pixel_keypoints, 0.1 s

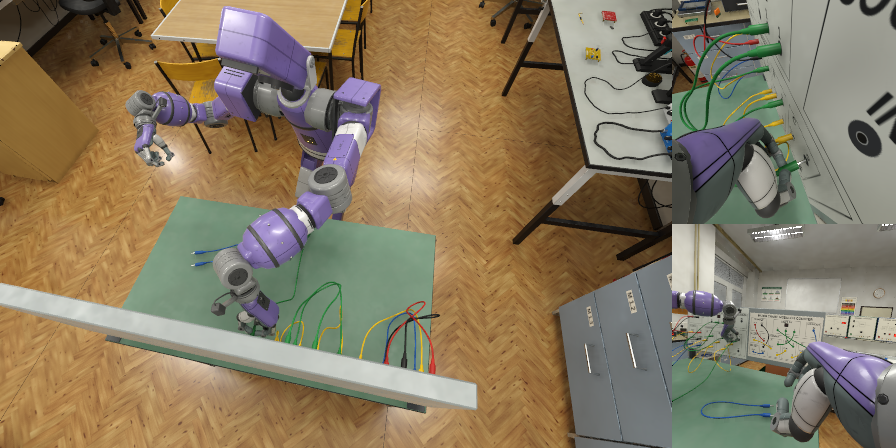R -554 -196 1041, 52 75 41, -19 57 -80, 9, tips 18 30 106, 18 65 108, 6 43 74, -10 40 66. L -210 276 802, -43 70 58, -90 -35 -25, 0, tips 19 -35 106, 19 -55 109, 7 -45 62, -10 -44 55. Base. Camera 1018, -4 -49 -87

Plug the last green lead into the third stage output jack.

R304363500334408496330412504t500500500i500500500m500500500r500500500 L432622495413660494421663494t504477484i505521483m500499499r500500500
